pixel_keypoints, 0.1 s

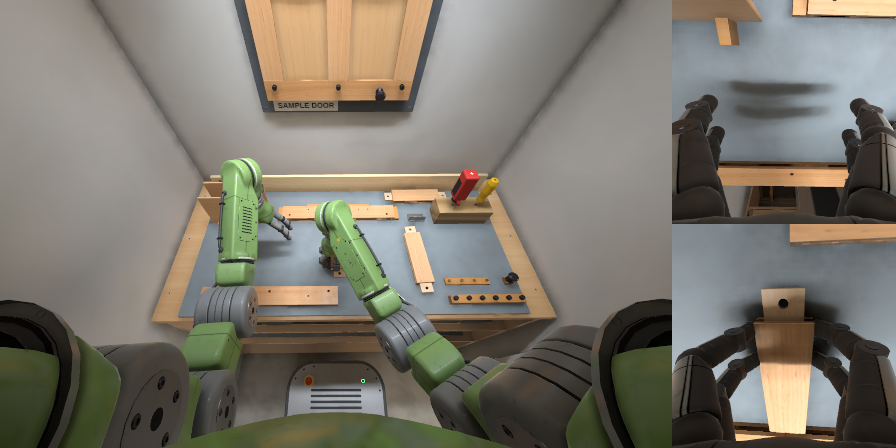R 11 122 825, 7 55 83, -100 4 5, 49, tips 18 -32 146, 18 33 146, -18 33 146, -18 -32 146. L -226 26 803, 0 56 83, 100 0 0, 126, tips 18 74 147, 18 -74 147, -18 -74 147, -18 74 147. Base. Head 0 56. Camera 783, 0 -56 -83

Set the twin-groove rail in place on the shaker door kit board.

R500523507511549507494550506t500532487i500453477m500453477r500547478 L420477500
